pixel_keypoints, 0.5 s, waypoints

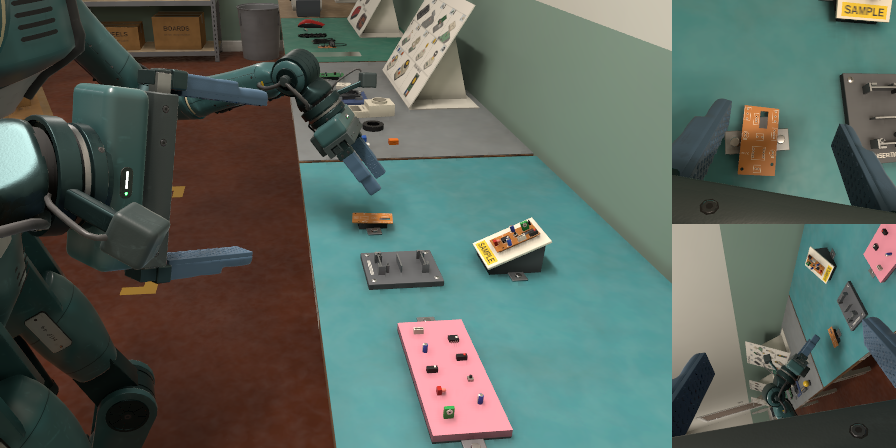R -73 -34 466, 67 -5 74, -12 98 17, 110. L 63 -76 1008, 60 77 22, -15 38 -91, 75. Base. Camera 494, 1 -89 -46

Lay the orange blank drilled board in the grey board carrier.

R414453718508431744503632608 L497352490539457507538422505 B500500500
